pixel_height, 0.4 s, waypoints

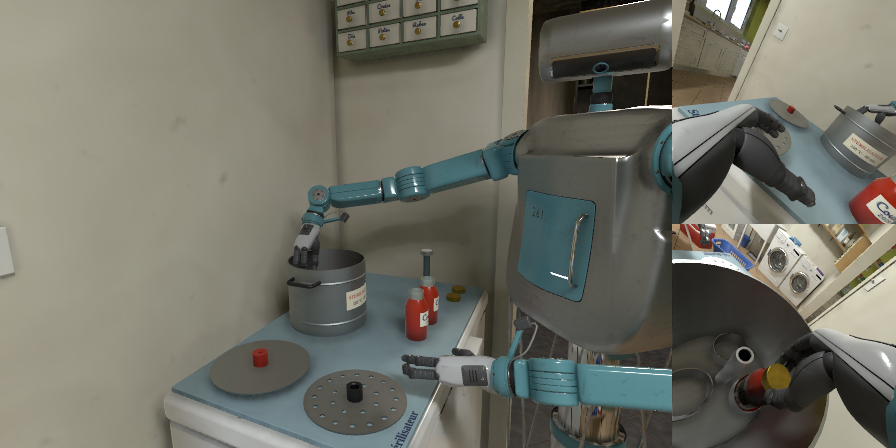R -92 358 1109, 1 100 0, -48 0 -88, 36, tips 16 20 124, 24 72 125, 7 71 125. L 175 420 732, -27 28 92, 96 0 28, 95, tips 15 8 124, 21 -101 125, 4 -102 125. Base. Camera 504, -1 19 98, 100 4 0

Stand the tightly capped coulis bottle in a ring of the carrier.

R307271146500500500510t500493500i500507500m500507500 L431356084500500500501t500500500i500499500m500500500 B500500500
